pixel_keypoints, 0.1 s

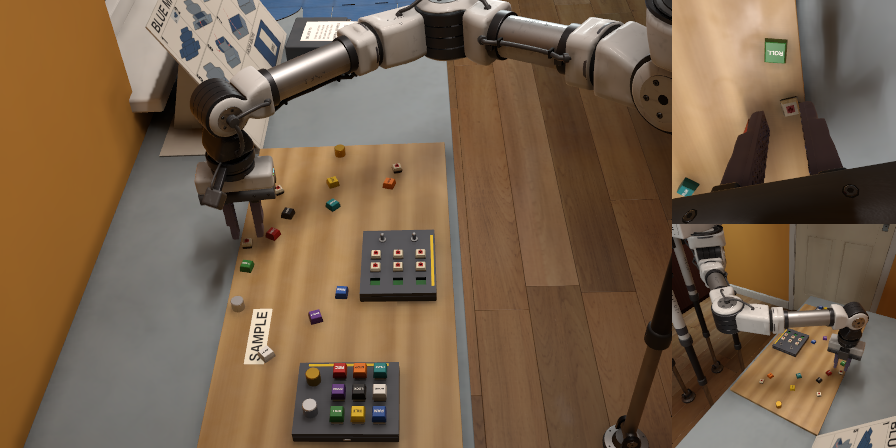R -137 7 1252, 9 74 67, -100 9 4, 27. Base. Camera 885, -9 -74 -67

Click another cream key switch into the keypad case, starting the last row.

R395418503423506504393510503 B500500500
